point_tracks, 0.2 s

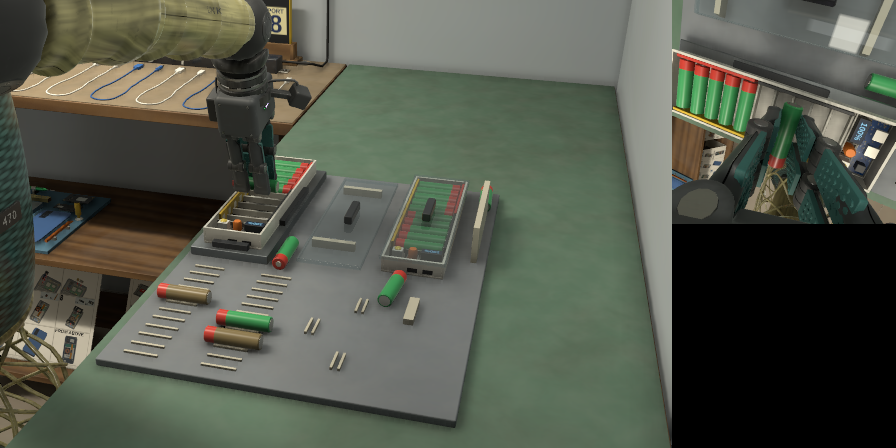R -114 -68 1163, 4 76 65, -25 63 -73, 18. Camera 541, 1 -90 -44
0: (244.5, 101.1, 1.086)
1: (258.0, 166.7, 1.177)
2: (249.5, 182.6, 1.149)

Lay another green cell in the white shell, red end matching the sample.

0: (252.6, 98.5, 1.113)
1: (265.3, 162.8, 1.203)
2: (258.5, 176.1, 1.180)
